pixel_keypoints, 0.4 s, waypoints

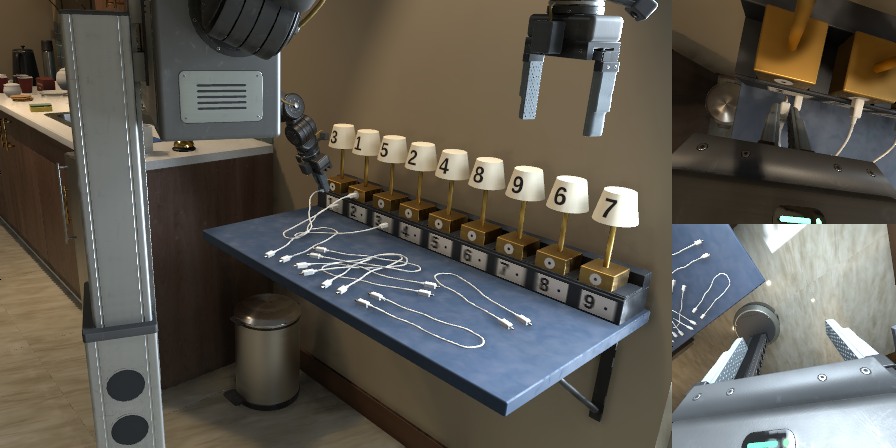R 278 -133 750, -3 94 33, 35 32 -88, 110. L -38 -118 1888, 31 75 58, 65 27 -71, 12. Base. Camera 604, 3 -94 -33

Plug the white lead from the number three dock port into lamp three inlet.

R735188500 L475394506490441508486439503 B500500500
